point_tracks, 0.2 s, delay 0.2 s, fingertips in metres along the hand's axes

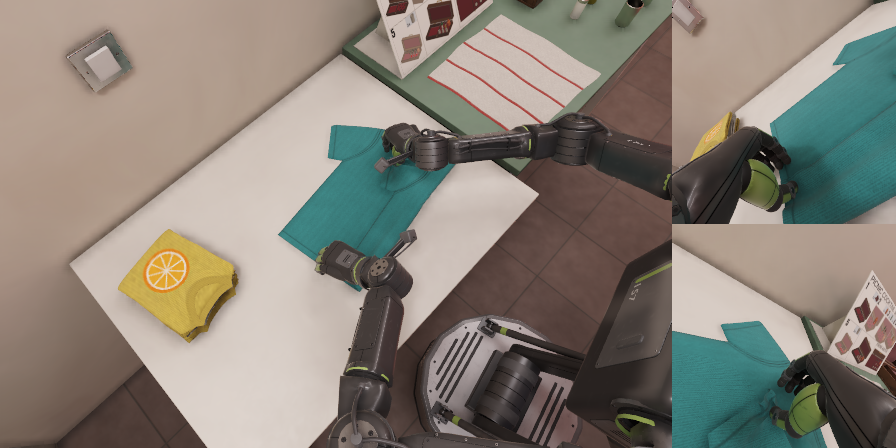R 145 -177 1082, -1 30 95, -34 -90 28, 28, tips 15 25 124, 21 68 125, 4 68 125, -12 69 122, -28 71 109. L 12 94 967, -6 34 94, 79 59 -16, 24, tips 15 -28 124, 21 -66 125, 4 -66 125, -12 -67 122, -28 -69 109. Base. Camera 942, -4 -42 -91
0: (398.6, 130.1, 0.967)
1: (395.1, 162.0, 1.075)
2: (388.0, 146.2, 1.088)
3 thumb: (0.015, 0.025, 0.124)
4 index: (0.021, 0.068, 0.125)
5 middle: (0.004, 0.068, 0.125)
6 ring: (-0.012, 0.069, 0.122)
7 little: (-0.028, 0.071, 0.109)
10: (344.5, 249.1, 0.854)
11: (347.7, 269.5, 0.963)
12: (332.5, 258.1, 0.970)
13 thumb: (0.015, -0.028, 0.124)
14 index: (0.021, -0.066, 0.125)
15 middle: (0.004, -0.066, 0.125)
16 ring: (-0.012, -0.067, 0.122)
17 little: (-0.028, -0.069, 0.109)
base: (0.000, 0.000, 0.000)

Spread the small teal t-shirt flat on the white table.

0: (394.6, 124.0, 0.973)
1: (391.2, 156.4, 1.081)
2: (383.9, 140.9, 1.094)
3 thumb: (0.015, 0.026, 0.124)
7 little: (-0.027, 0.070, 0.109)
10: (337.7, 244.0, 0.859)
11: (341.7, 264.9, 0.968)
12: (326.6, 253.5, 0.975)
13 thumb: (0.015, -0.027, 0.125)
14 index: (0.021, -0.067, 0.125)
15 middle: (0.004, -0.067, 0.125)
